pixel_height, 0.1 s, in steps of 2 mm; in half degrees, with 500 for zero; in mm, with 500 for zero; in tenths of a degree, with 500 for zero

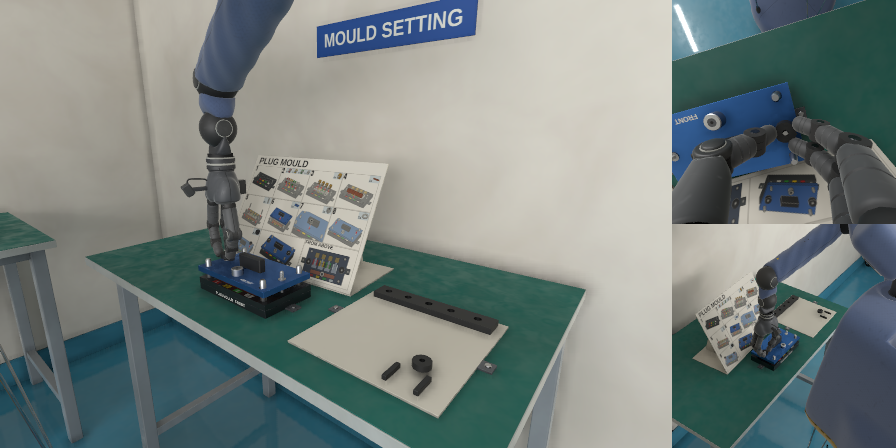R -246 275 828, 0 100 0, -52 0 85, 17, tips 0 -21 176, 15 20 178, -15 17 177. Base. Camera 1136, 0 26 97, 100 1 0

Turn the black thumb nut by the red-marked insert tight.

R226248430500548500485t500509497i500495498m500497499 B500500500
